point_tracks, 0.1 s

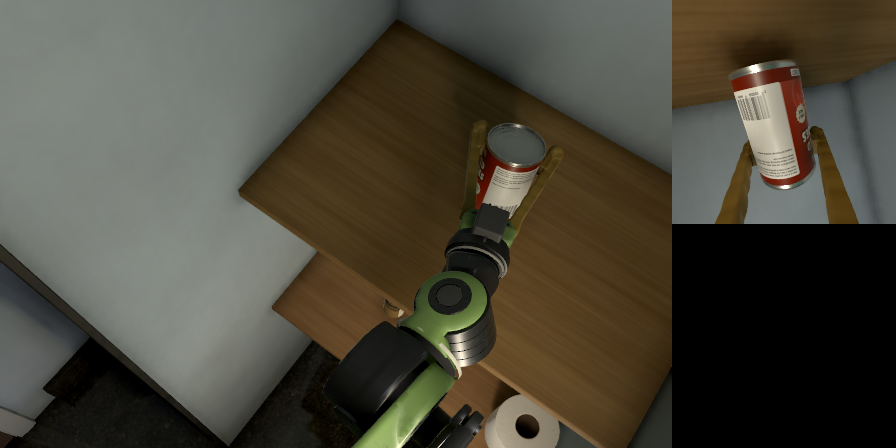R 220 -96 831, 38 -76 53, -92 -35 17, 78. Camera 1317, -1 -43 -90
0: (489.0, 218.6, 0.768)
1: (553.5, 157.8, 0.823)
2: (476.2, 131.8, 0.840)

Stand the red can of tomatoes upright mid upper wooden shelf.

0: (487.5, 220.4, 0.773)
1: (550.1, 159.4, 0.828)
2: (476.3, 134.4, 0.844)
